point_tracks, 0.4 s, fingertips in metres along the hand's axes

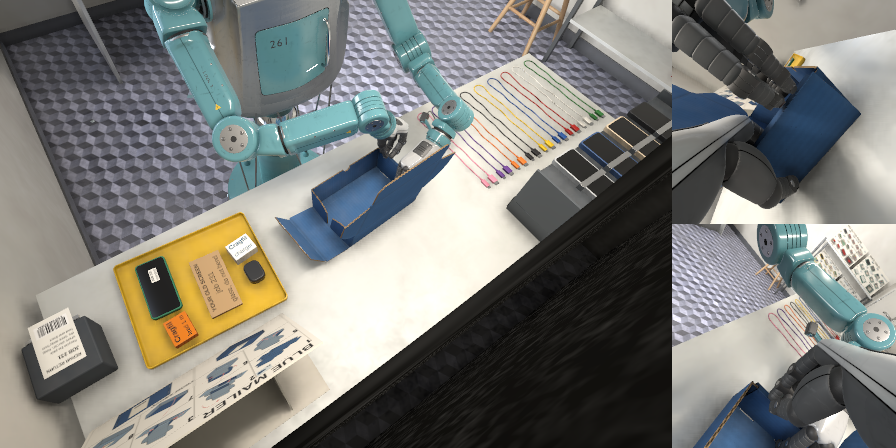R 136 -187 1039, -3 56 83, 77 -51 38, 0, tips 14 39 124, 21 48 124, 4 49 124. L 184 -99 1073, -13 73 67, 74 -38 55, 4, tips 14 -38 122, 20 -56 125, 4 -57 126. Base. Camera 890, 6 -49 -87
0: (394.2, 114.7, 0.940)
1: (384.5, 152.8, 1.036)
2: (390.1, 149.3, 1.043)
3 thumb: (0.014, 0.039, 0.124)
4 index: (0.021, 0.048, 0.124)
5 middle: (0.004, 0.049, 0.124)
10: (415.7, 147.7, 0.992)
11: (406.5, 184.5, 1.080)
12: (400.8, 187.4, 1.066)
13 thumb: (0.014, -0.038, 0.122)
14 index: (0.020, -0.056, 0.125)
15 middle: (0.004, -0.057, 0.126)
base: (0.000, 0.000, 0.000)

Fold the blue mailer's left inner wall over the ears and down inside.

0: (390.9, 123.3, 0.957)
1: (380.4, 160.3, 1.051)
2: (385.9, 157.0, 1.060)
3 thumb: (0.015, 0.042, 0.123)
4 index: (0.022, 0.049, 0.124)
10: (414.5, 152.1, 1.005)
11: (404.8, 187.9, 1.092)
12: (400.1, 190.4, 1.081)
13 thumb: (0.017, -0.052, 0.117)
14 index: (0.020, -0.047, 0.121)
15 middle: (0.004, -0.050, 0.122)
